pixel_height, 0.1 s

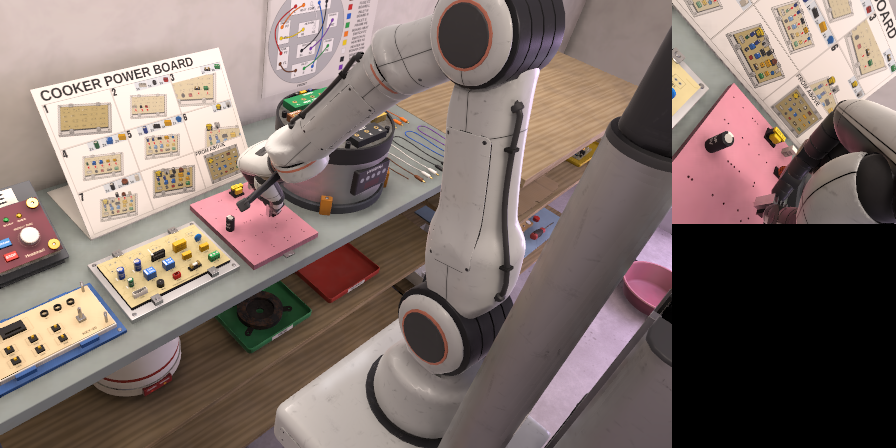R -32 713 903, 24 93 28, -64 -6 76, 0, tips 21 53 176, 23 80 177, 9 62 91, -14 59 80, -31 59 73. Base. Camera 780, 9 64 77, 99 -15 0

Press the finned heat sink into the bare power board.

R258200079500500500500t501514495i502487495m500502498r500501500l501500500 B500500500
